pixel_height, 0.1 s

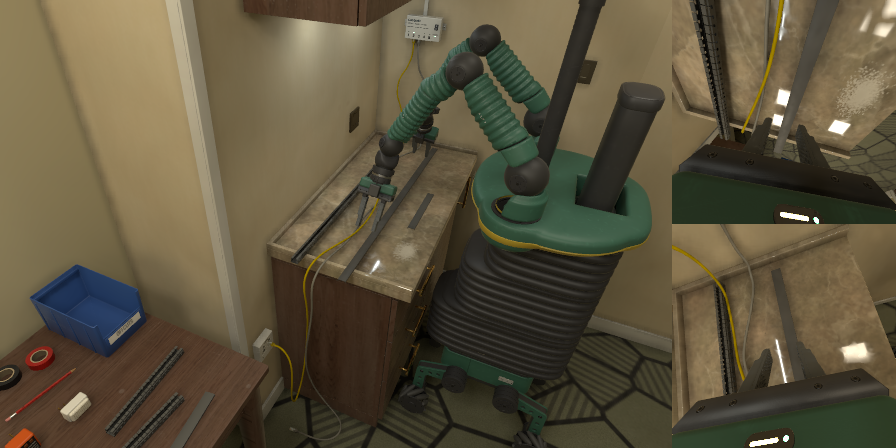R 364 871 1688, 11 91 40, 89 9 -44, 42. L 109 860 1158, -26 90 -36, 90 9 -43, 42. Base. Camera 999, 1 60 80, 100 -1 0

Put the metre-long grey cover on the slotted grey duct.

R420155110484499504500 L367227121513501490500 B500500500
